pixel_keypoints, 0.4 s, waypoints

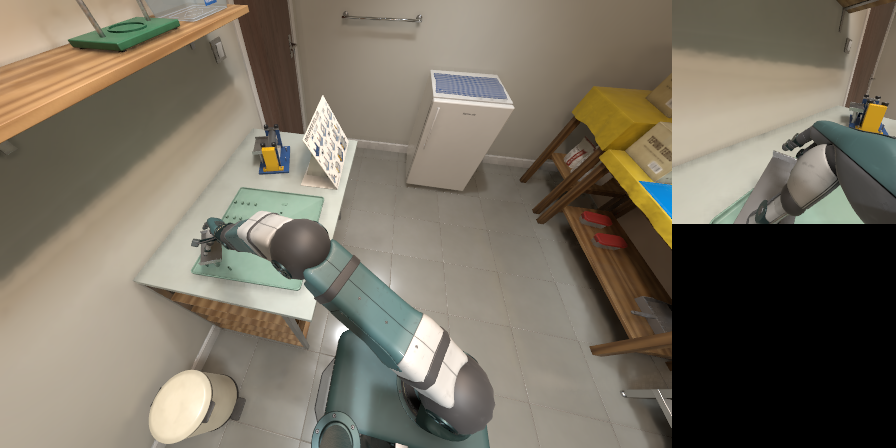R -460 55 798, -62 55 56, -29 -82 49, 59, tips 18 -7 124, 21 99 126, 6 35 76. Base. Camera 803, 0 -60 -80

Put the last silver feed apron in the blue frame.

R385494510372534507373510504t500500500i500502499m500500500 B500500500
